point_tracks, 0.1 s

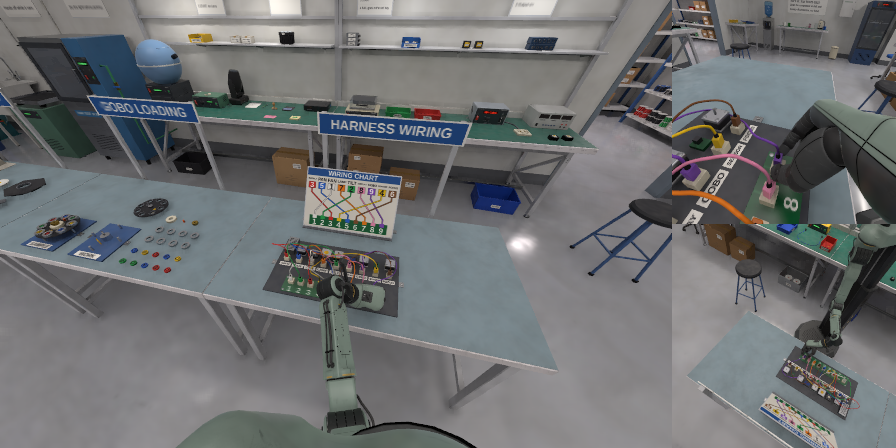R 139 270 915, 14 31 94, 97 16 -19, 6, tips 20 38 148, 21 75 150, 8 52 89, -13 48 79. Base. Head 46 42. Camera 1660, 0 -74 -67
0: (371.2, 291.5, 0.802)
1: (367.6, 292.0, 0.917)
2: (374.4, 293.5, 0.912)
3: (0.020, 0.038, 0.148)
4: (0.021, 0.075, 0.150)
5: (0.008, 0.052, 0.089)
6: (-0.013, 0.048, 0.079)
base: (0.000, 0.000, 0.000)
head: (0.798, 0.733)

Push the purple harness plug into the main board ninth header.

0: (371.2, 291.6, 0.801)
1: (367.7, 292.1, 0.917)
2: (374.2, 293.5, 0.912)
3: (0.020, 0.039, 0.148)
4: (0.021, 0.073, 0.150)
6: (-0.014, 0.049, 0.079)
head: (0.795, 0.733)
